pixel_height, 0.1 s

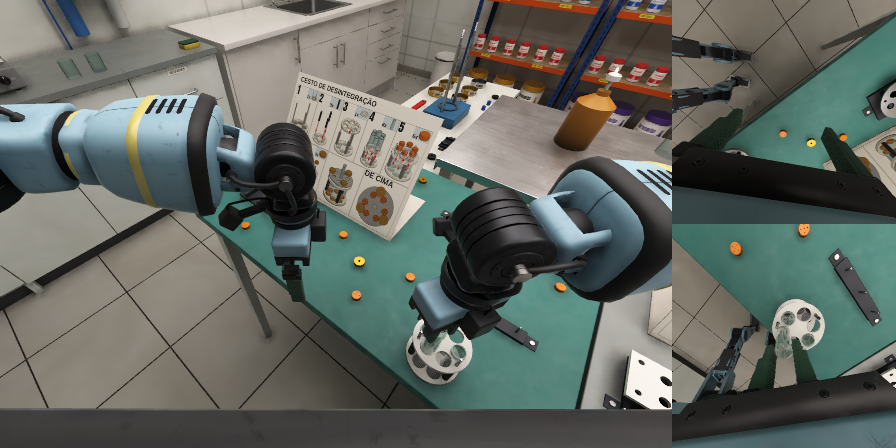R 152 416 177, 0 100 0, 94 0 35, 23. L -59 410 290, 1 100 0, 1 0 100, 110. Base. Head 0 47. Camera 560, 0 73 68, 100 0 0

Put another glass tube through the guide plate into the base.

R435335123500500499477 L301263150 B500500500
